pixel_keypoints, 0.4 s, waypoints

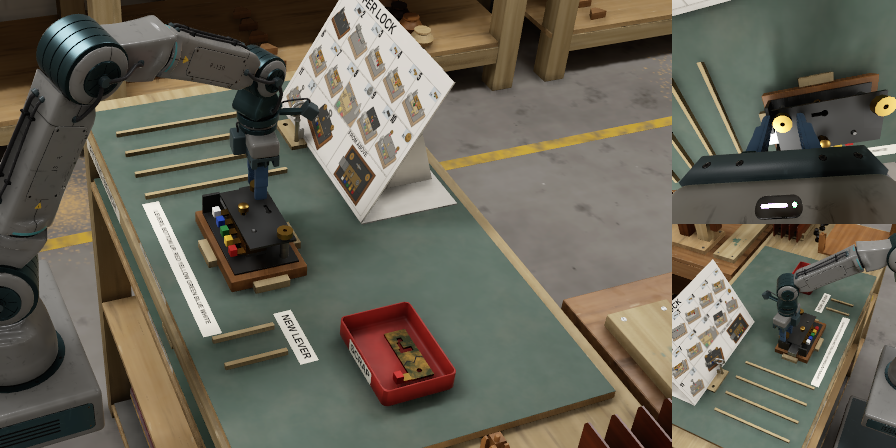R -134 -67 1917, -5 78 62, 29 61 -74, 36. Base. Camera 2104, 6 -79 -61

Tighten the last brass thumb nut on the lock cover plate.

R422353500417431496424448504 B500500500
